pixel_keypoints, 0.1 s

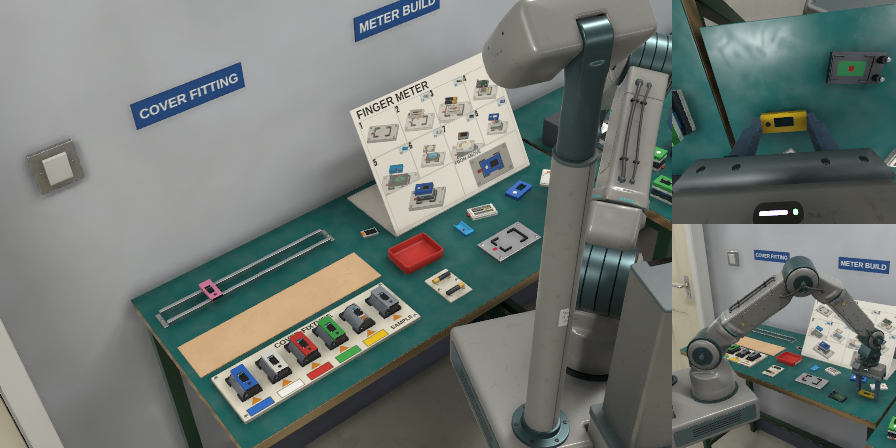R 556 -81 1854, 9 77 63, -82 42 -40, 59. Base. Camera 1174, -8 -77 -63

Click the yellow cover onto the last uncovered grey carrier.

R738365481743423481722440484 B500500500
